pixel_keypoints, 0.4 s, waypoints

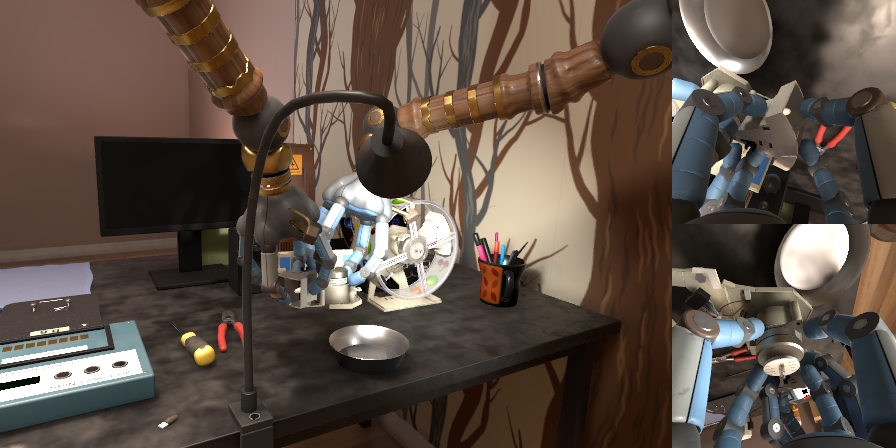R -2 82 849, -33 94 -12, -43 -26 -86, 66, tips 0 -43 179, 42 0 179, 0 42 179, -42 0 179. L -78 103 806, 10 87 47, -21 49 -85, 58, tips 0 37 177, 40 1 178, 0 -41 178, -36 0 177. Camera 383, 3 -98 -19

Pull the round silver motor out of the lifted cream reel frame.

R517473502505570500485558505t500501500i500500500m500500500r500500500 L442495498449604508459570492t500471484i452497468m503549468r540497476
